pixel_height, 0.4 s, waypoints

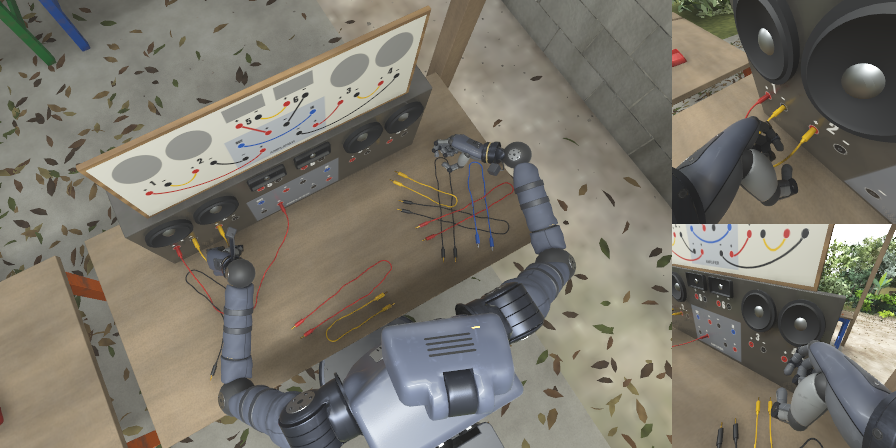R 305 1150 542, -57 81 -14, -62 -31 72, 11, tips 17 29 106, 18 65 108, 6 43 74, -10 40 66, -22 40 59. L -323 1217 290, 13 85 50, 98 -17 3, 11, tips 18 -28 107, 17 -66 108, 6 -43 74, -10 -40 66, -22 -39 60. Base. Camera 1355, 0 96 29, 100 0 0

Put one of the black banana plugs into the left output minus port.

R437160204500500500501t500500501i499500500m500500500r500500500l500500500 L240252129489565508499t500500500i500501500m500500500l500500500
